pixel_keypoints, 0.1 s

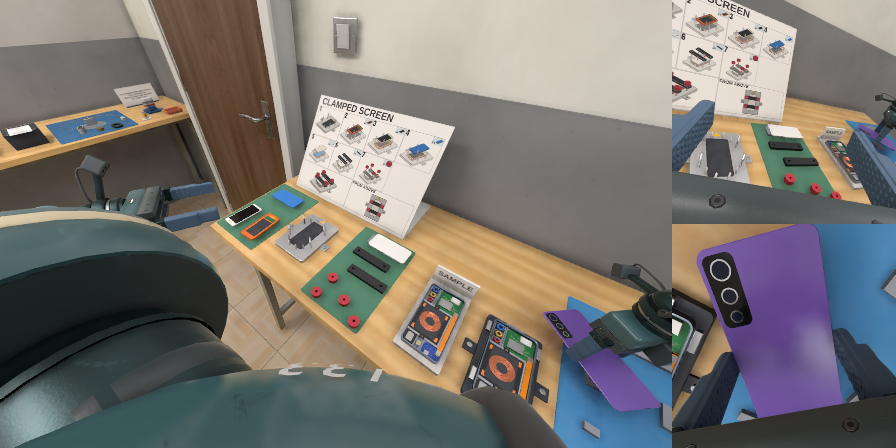R 479 233 428, 1 73 68, 100 -6 5, 79. L -234 -44 432, 89 -26 38, 46 47 -75, 110. Base. Camera 513, 0 -73 -68

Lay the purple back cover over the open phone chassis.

R799646498714686512769693486 L294487500 B500500500
